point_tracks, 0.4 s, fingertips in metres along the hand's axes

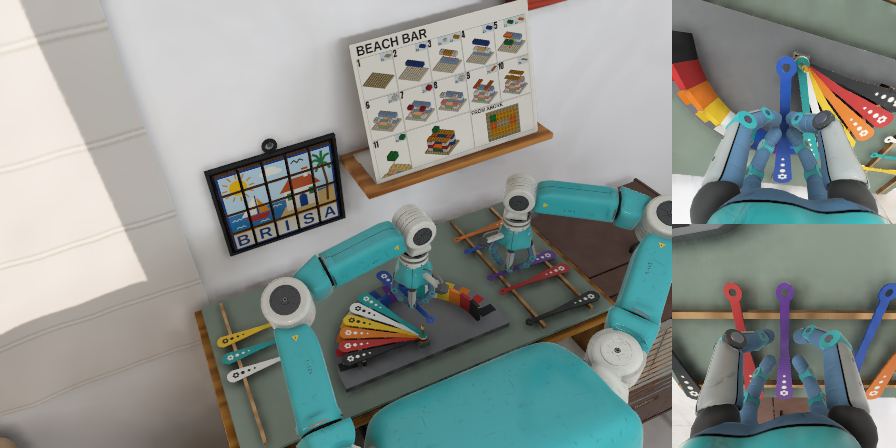R 427 94 1389, 11 76 64, 39 -63 67, 33, tips 0 -23 123, 23 0 123, 0 23 123, -23 0 123. L 170 168 1260, 8 76 64, -17 64 -75, 12, tips 0 12 122, 13 0 122, 0 -13 122, -13 0 122. Base. Camera 1061, -11 -76 -64
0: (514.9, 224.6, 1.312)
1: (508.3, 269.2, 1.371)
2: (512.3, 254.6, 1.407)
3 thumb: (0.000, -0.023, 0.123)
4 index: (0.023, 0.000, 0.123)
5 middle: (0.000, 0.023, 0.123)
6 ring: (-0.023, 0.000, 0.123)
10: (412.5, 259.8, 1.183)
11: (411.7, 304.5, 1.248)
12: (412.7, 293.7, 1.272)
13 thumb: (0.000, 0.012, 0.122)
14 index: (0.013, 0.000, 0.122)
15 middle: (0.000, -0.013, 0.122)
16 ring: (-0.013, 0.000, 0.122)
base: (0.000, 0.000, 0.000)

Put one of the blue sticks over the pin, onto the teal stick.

0: (514.3, 227.3, 1.318)
1: (507.8, 271.5, 1.378)
2: (511.8, 257.0, 1.413)
6 ring: (-0.024, 0.000, 0.123)
10: (407.5, 262.5, 1.181)
11: (407.1, 305.1, 1.250)
12: (407.8, 298.3, 1.265)
13 thumb: (0.000, 0.006, 0.119)
14 index: (0.002, 0.000, 0.116)
15 middle: (0.000, -0.002, 0.116)
16 ring: (-0.002, 0.000, 0.116)
